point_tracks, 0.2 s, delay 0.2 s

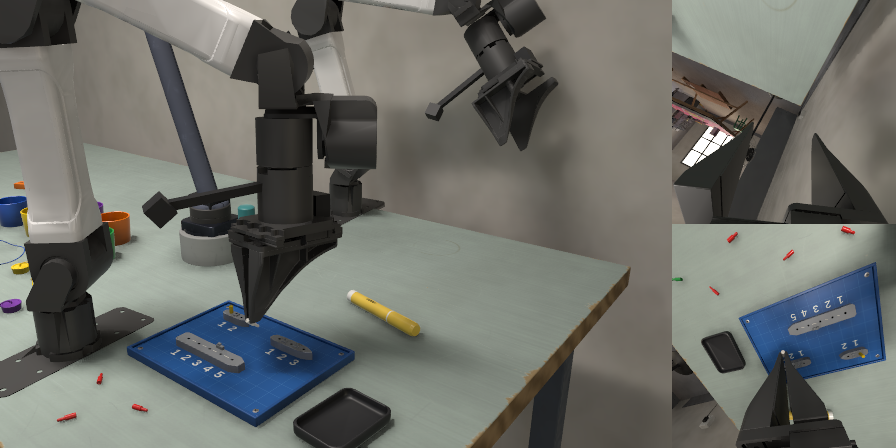R -85 88 625, 0 98 22, -66 -17 73, 4. L 278 -132 975, 37 88 -31, 63 1 77, 75. Camera 361, 0 -95 -32
0: (248.0, 193.6, 0.598)
1: (258.3, 312.8, 0.616)
2: (245.3, 306.6, 0.633)
10: (476.6, 79.3, 1.012)
11: (521.7, 143.1, 1.012)
12: (497.1, 136.4, 0.938)

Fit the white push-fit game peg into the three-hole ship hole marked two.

0: (298.6, 197.5, 0.646)
1: (287.7, 311.0, 0.648)
2: (274.7, 306.2, 0.660)
